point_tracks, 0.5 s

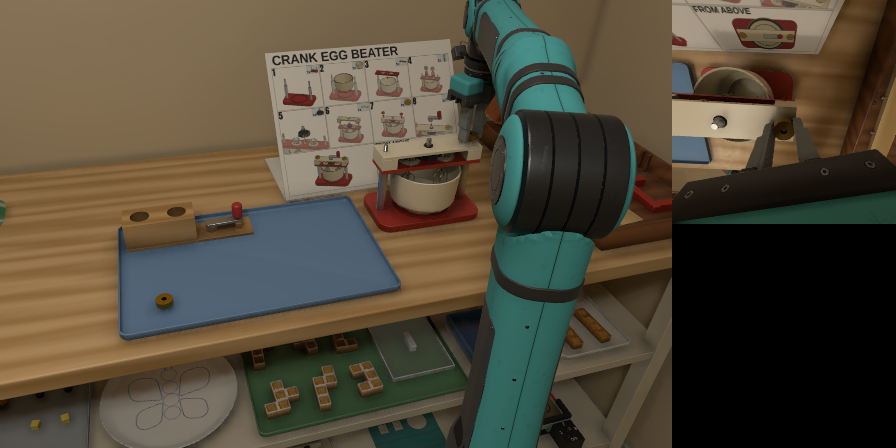R 263 -177 1153, -3 82 57, 83 -29 47, 26. Camera 662, 3 -82 -57
0: (480.2, 72.7, 1.085)
1: (460.9, 134.9, 1.142)
2: (478.1, 129.6, 1.164)

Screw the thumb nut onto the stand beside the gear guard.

0: (479.8, 72.6, 1.086)
1: (458.0, 135.1, 1.141)
2: (479.9, 129.3, 1.167)
